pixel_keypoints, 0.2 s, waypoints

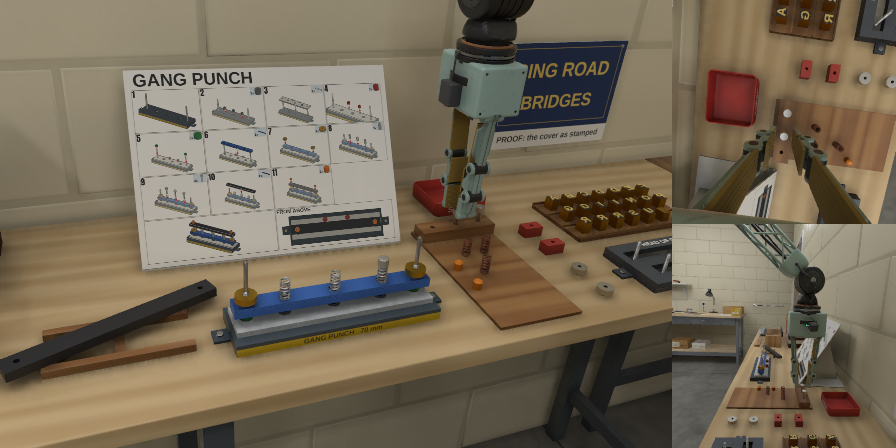R 210 -42 1065, -6 88 48, 35 47 -81, 32. Camera 533, 6 -88 -48

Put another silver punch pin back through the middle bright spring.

R633366501618461489625469514
